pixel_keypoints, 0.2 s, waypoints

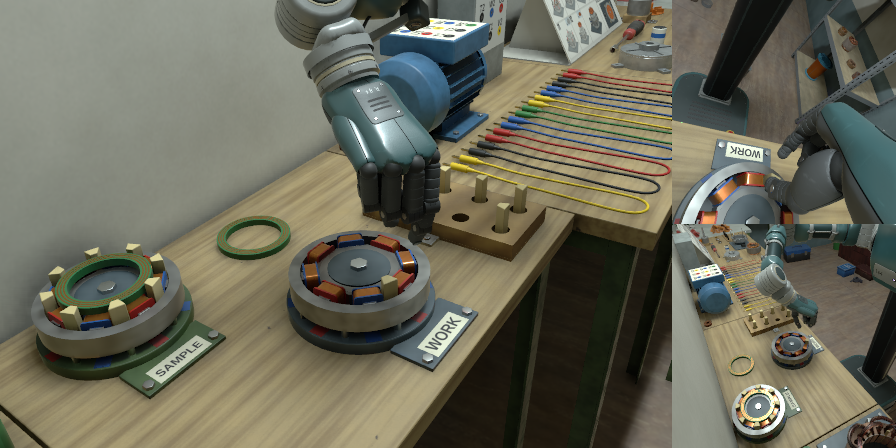R 64 -1 572, 8 86 51, 53 40 -75, 12, tips 15 28 124, 15 66 125, 6 44 70, -10 41 62, -22 40 56. Base. Camera 418, -6 -86 -51

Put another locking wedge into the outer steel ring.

R605280562590444555618461555t500499500i500500500m500500501r500500502l501499503 B500500500
